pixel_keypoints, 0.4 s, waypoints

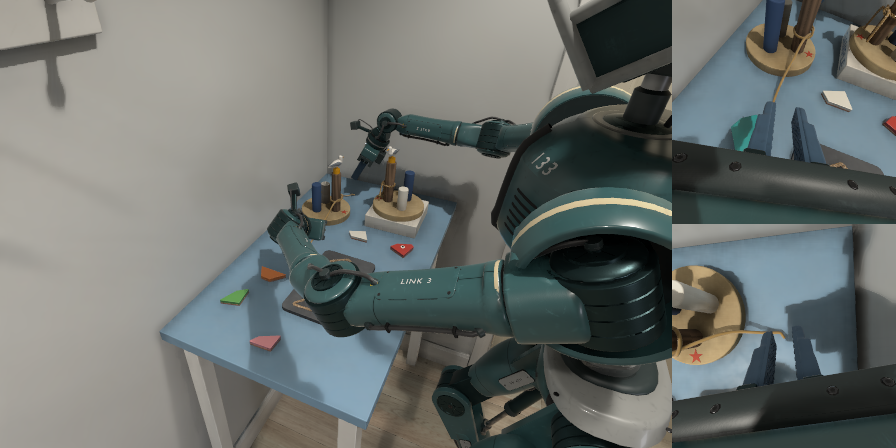R 66 -161 1308, -43 67 61, 28 -54 79, 19. L -63 5 1039, 19 -1 98, 97 15 -19, 19. Base. Camera 673, 2 -83 -56

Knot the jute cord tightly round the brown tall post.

R540367486519417483523407491 L458497471483498473462494476 B500500500
